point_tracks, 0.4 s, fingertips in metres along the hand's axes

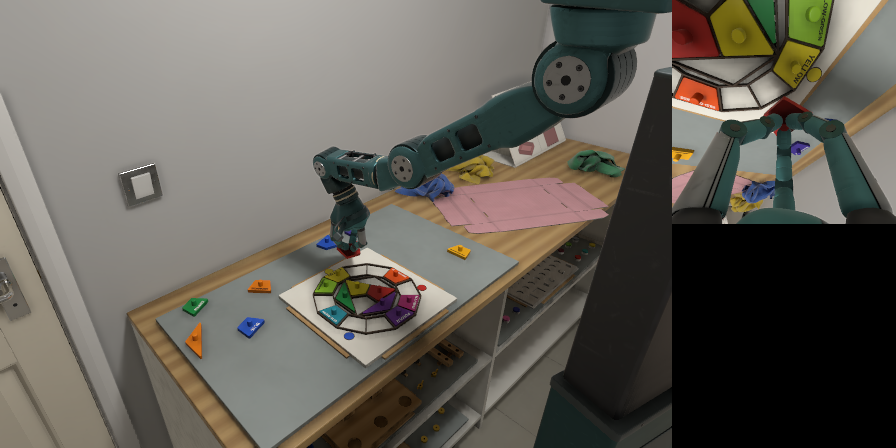R 39 54 1243, 3 70 71, -65 -52 55, 7, tips 0 -11 152, 10 6 152, -11 6 152. Base. Camera 785, -4 -86 -51
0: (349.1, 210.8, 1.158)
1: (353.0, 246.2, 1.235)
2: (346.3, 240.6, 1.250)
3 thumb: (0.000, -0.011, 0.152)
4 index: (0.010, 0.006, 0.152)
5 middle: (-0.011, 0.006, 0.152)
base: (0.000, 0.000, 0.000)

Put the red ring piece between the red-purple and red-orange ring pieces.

0: (355.5, 216.8, 1.156)
1: (363.6, 254.4, 1.223)
2: (363.5, 249.2, 1.238)
3 thumb: (0.000, 0.001, 0.145)
4 index: (-0.006, -0.003, 0.142)
5 middle: (0.005, -0.003, 0.142)
